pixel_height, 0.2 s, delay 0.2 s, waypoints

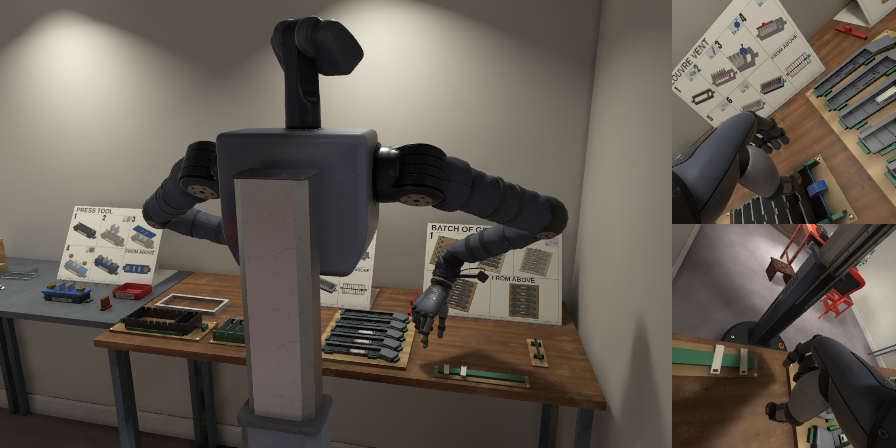R 243 633 1227, 0 100 1, -68 0 -73, 36, tips 15 12 125, 15 82 125, 6 43 74, -9 40 66, -21 39 60. L -129 581 1385, 0 100 0, -29 0 -96, 44, tips 15 -18 124, 21 -76 125, 4 -76 125, -13 -77 122, -28 -79 109. Base. Camera 705, 0 25 97, 100 2 0

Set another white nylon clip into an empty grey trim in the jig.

R462356052499451500499t500501500i500500500m500500499r500500500l500500499 L294298123500501500501t500500500i500500500m500500500r500499500l500500500 B500500500
